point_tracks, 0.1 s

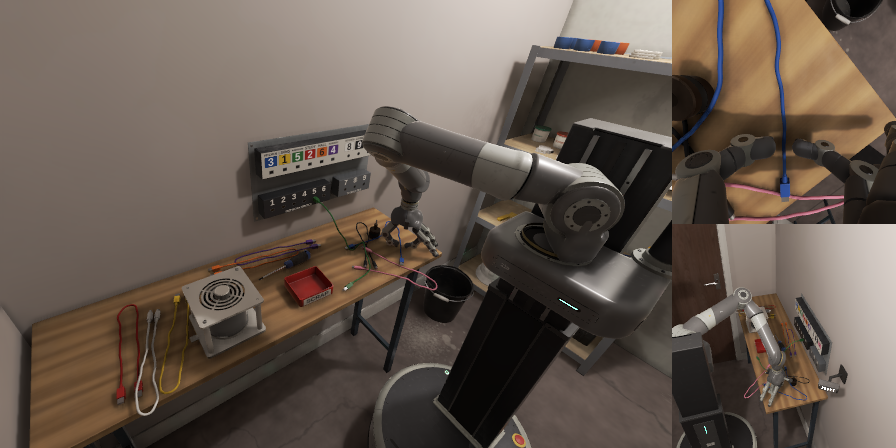R 249 84 1228, -4 83 56, 98 15 -15, 19, tips 0 -22 158, 30 124 157, 0 20 160, -30 124 157. Base. Camera 1562, 7 -83 -55
0: (405.4, 218.7, 1.161)
1: (395.1, 244.2, 1.231)
2: (405.5, 245.9, 1.225)
3: (0.000, -0.022, 0.158)
4: (0.030, 0.124, 0.157)
5: (0.000, 0.020, 0.160)
6: (-0.030, 0.124, 0.157)
base: (0.000, 0.000, 0.000)

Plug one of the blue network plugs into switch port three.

0: (406.7, 212.9, 1.147)
1: (396.2, 238.9, 1.217)
2: (406.8, 240.6, 1.211)
4: (0.030, 0.124, 0.156)
5: (0.000, 0.021, 0.160)
